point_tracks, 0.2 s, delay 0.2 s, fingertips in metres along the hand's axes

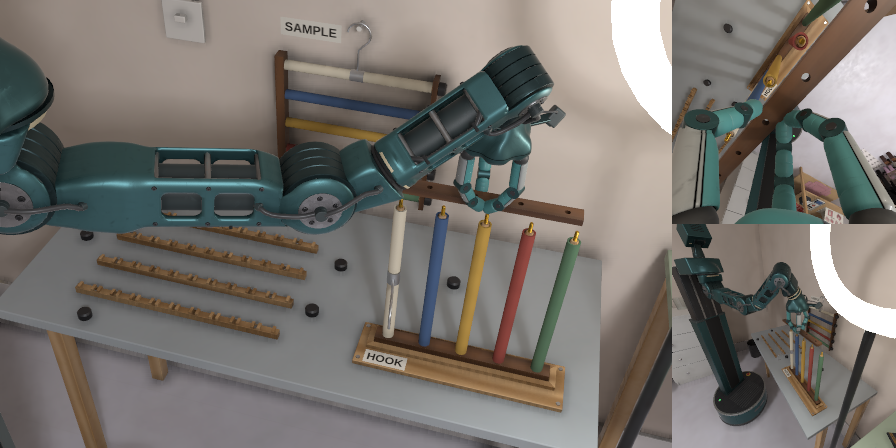R 207 -32 1062, -3 76 65, -12 65 -75, 16, tips 0 -35 153, 8 4 152, -4 3 152. Base. Camera 1759, 2 -76 -64
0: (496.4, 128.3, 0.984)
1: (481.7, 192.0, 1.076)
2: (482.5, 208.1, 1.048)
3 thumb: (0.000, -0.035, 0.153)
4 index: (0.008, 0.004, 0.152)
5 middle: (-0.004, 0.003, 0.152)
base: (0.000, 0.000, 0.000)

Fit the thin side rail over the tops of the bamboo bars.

0: (508.7, 144.5, 0.980)
1: (493.8, 210.5, 1.066)
2: (494.3, 220.4, 1.050)
3 thumb: (0.000, -0.026, 0.150)
4 index: (-0.003, -0.002, 0.146)
5 middle: (0.005, -0.003, 0.145)
